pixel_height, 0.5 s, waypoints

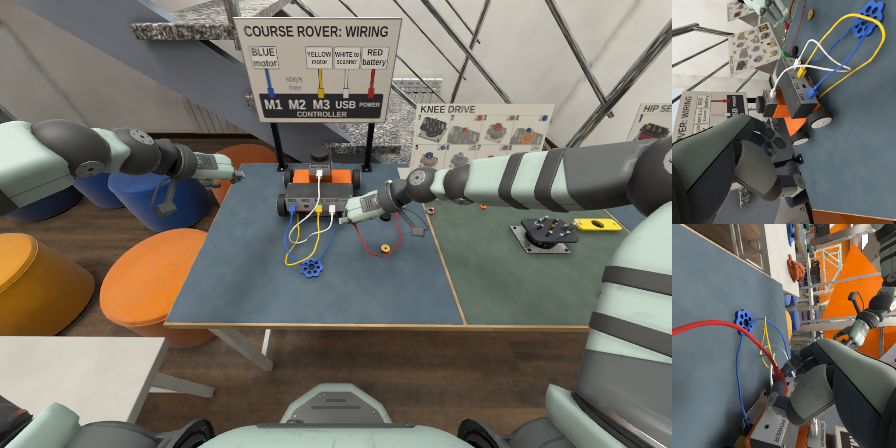R 40 429 385, -23 87 44, -95 -11 -28, 2, tips 14 28 90, 15 48 92, 6 37 53, -8 35 47. L -264 349 432, -23 85 48, -90 0 -43, 11, tips 14 -23 91, 14 -56 91, 6 -37 63, -8 -34 55. Base. Head 0 49. Camera 546, 0 75 66, 100 0 0

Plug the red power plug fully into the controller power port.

R343219087500534503498t501507497i501494496m500500500r500499502 L225183197500500500501t500501500i500500500m500500500r500500500 B500500500
